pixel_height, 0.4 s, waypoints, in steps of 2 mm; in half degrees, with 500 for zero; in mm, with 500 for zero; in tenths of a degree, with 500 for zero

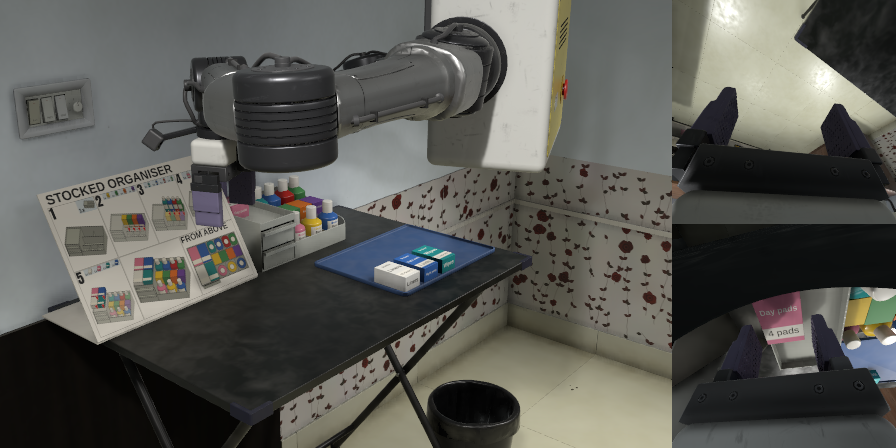R -247 548 1839, 0 100 1, 66 0 75, 56. L -158 358 1111, 0 100 0, 32 0 95, 94. Base. Camera 1467, 0 33 94, 100 1 0

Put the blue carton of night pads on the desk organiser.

R290199451500500500503 L226205554 B500500500
